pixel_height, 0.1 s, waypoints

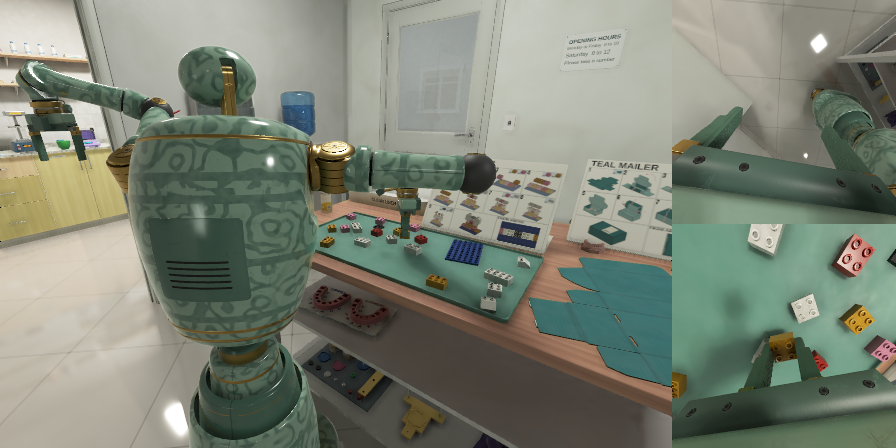R 219 391 981, 0 100 -1, 8 1 100, 30. L -814 118 950, 0 100 0, 100 0 -7, 110. Base. Camera 453, -1 34 94, 100 2 0

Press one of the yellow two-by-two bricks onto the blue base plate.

R409230063500518499470 L061156335500500500500 B500500500
